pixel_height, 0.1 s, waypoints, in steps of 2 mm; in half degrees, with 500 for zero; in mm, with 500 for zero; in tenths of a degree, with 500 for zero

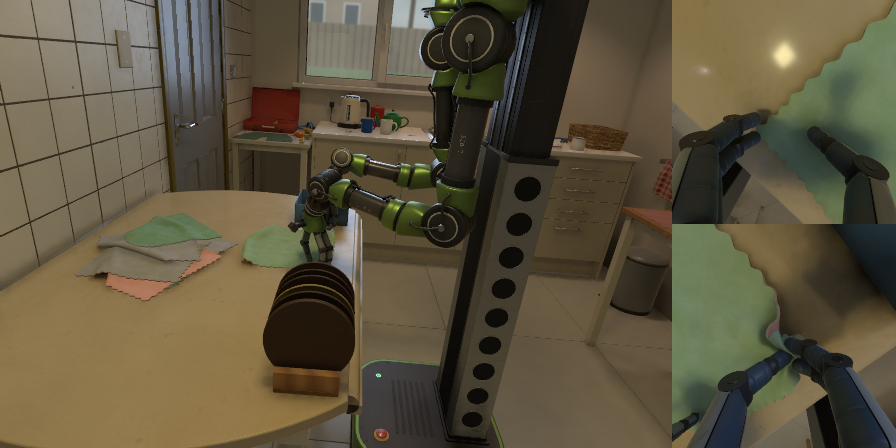R -10 530 1313, 0 100 -1, 71 0 70, 0, tips 0 0 144, 12 9 149, -12 15 143. L -24 541 1088, 12 98 -16, -60 20 78, 50, tips 0 34 146, 12 -33 147, -12 -33 147. Base. Camera 1342, 2 36 93, 100 -6 0

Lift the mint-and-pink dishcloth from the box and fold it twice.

R322227406500499500500t500520486i500474488m500498499 L316257402508497507501t500501500i500500499m500499500 B501500500
